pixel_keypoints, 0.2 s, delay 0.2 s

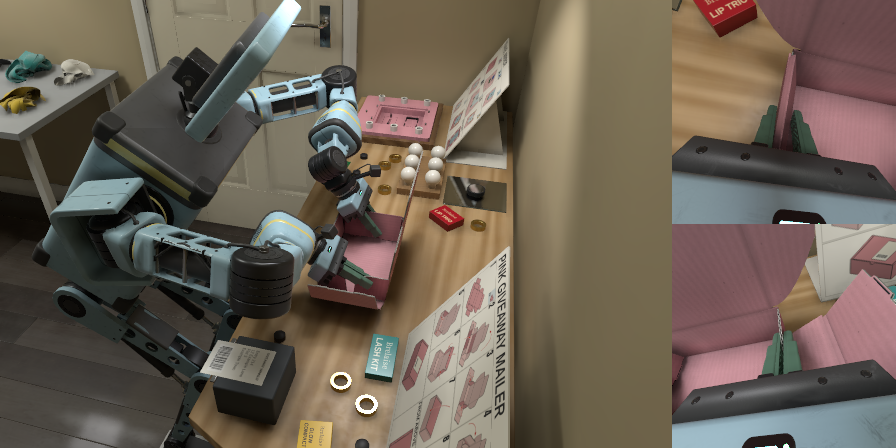R 66 123 1163, 85 52 12, -25 58 -77, 2. L 103 11 1351, 59 72 36, -27 60 -76, 21. Base. Camera 844, 0 -80 -59

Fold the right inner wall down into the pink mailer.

R482546503530583498529590503 L513452502540509507542499500 B500500500
